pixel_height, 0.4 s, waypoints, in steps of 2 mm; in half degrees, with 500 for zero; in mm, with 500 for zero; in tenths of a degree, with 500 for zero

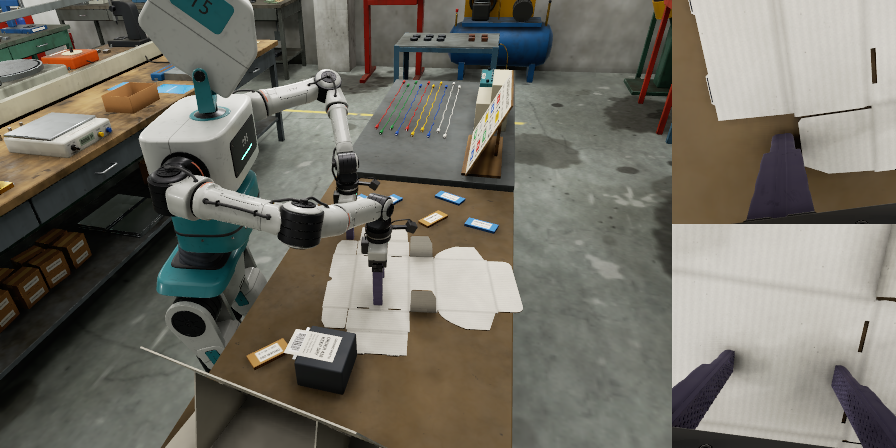R 73 885 1045, 0 100 0, -13 0 -99, 104. L -1 888 1310, 0 100 1, -12 1 -99, 0. Base. Camera 1700, -3 54 84, 100 5 0

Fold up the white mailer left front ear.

R378290400500500500501 L349232414483500503500 B500500499
